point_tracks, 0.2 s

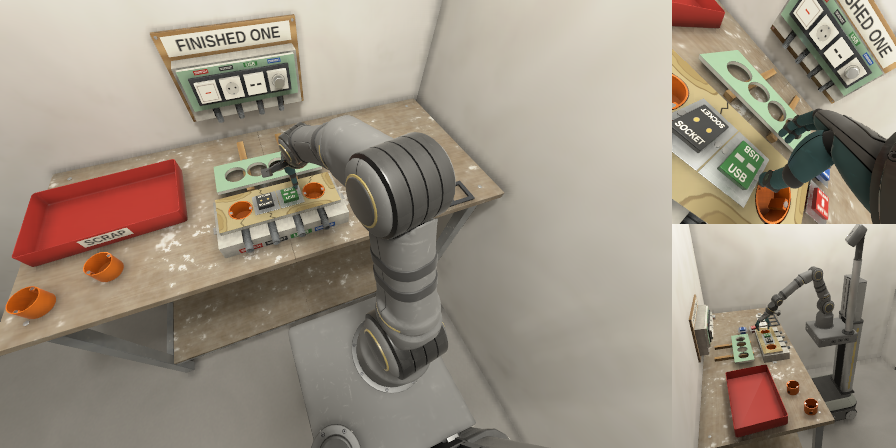R -122 -131 728, 0 57 82, -34 -77 54, 54, tips 13 6 104, 20 72 105, 6 73 106. Base. Camera 641, 0 -57 -82
0: (284.3, 140.0, 0.630)
1: (294.5, 185.2, 0.708)
2: (287.9, 167.1, 0.748)
3: (0.013, 0.006, 0.104)
4: (0.020, 0.072, 0.105)
5: (0.006, 0.073, 0.106)
base: (0.000, 0.000, 0.000)

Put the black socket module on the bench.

0: (259.6, 149.2, 0.610)
1: (272.9, 194.8, 0.688)
2: (267.3, 175.6, 0.728)
3: (0.013, 0.006, 0.105)
5: (0.006, 0.072, 0.106)
